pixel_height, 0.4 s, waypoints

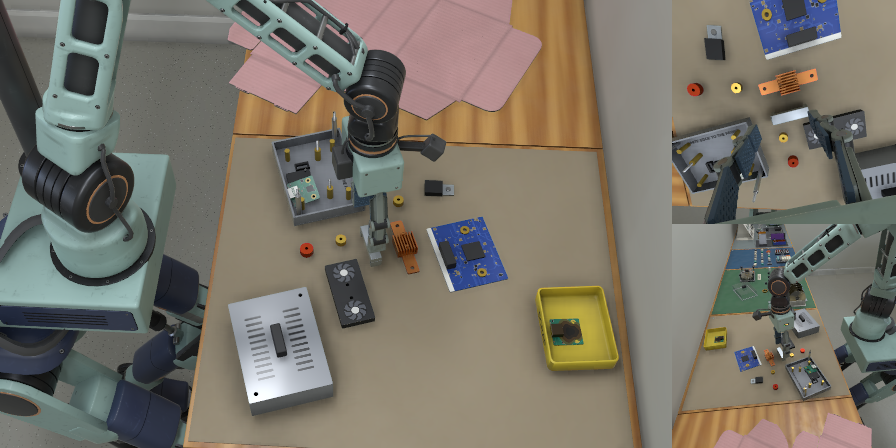R 37 1109 769, -1 100 1, 24 1 -97, 71. Base. Camera 1176, -1 82 57, 100 1 0

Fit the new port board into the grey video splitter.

R374224064499499498499 B499500500
